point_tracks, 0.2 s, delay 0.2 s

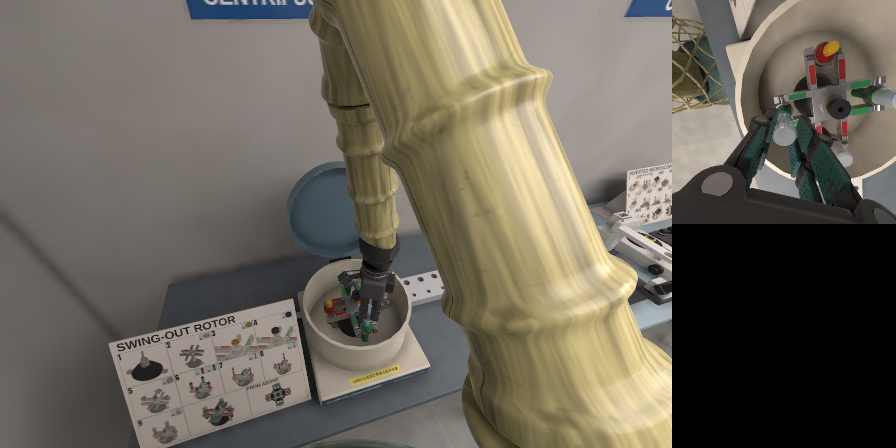R 89 223 715, -1 79 62, 21 -60 77, 26. Base. Camera 854, 0 -79 -62
0: (373.1, 277.0, 0.641)
1: (367.8, 314.7, 0.697)
2: (369.7, 300.1, 0.732)
base: (0.000, 0.000, 0.000)

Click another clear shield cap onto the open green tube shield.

0: (379.9, 282.8, 0.648)
1: (369.7, 317.0, 0.710)
2: (371.1, 305.7, 0.737)
